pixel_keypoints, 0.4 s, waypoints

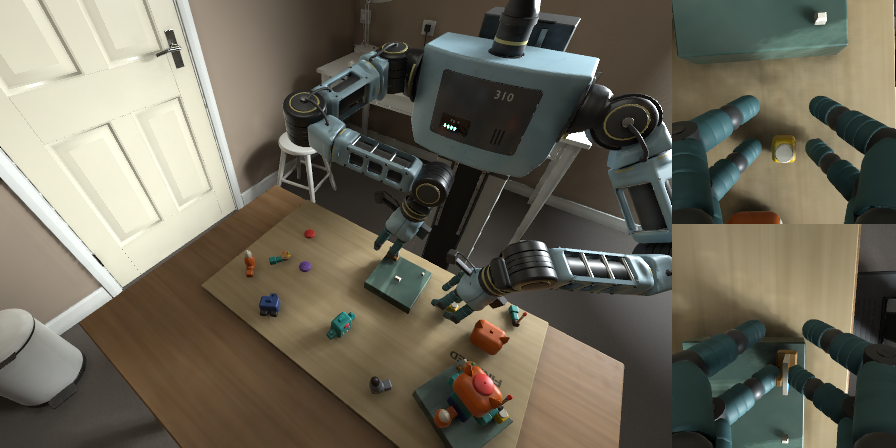R 128 53 755, -25 59 77, 59 -54 60, 25, tips 19 -21 131, 19 21 131, -19 9 127, -19 -10 127. L 252 172 691, -30 46 83, 66 -54 53, 34, tips 19 25 131, 19 -25 131, -19 -26 131, -19 25 131. Base. Camera 650, 1 -70 -71

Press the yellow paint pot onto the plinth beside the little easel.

R571493515544545509555527515t500500500i500500500m500486493r500515492 L647588500616599503603625498t500500500i500499500m500500500r500501500 B500500500
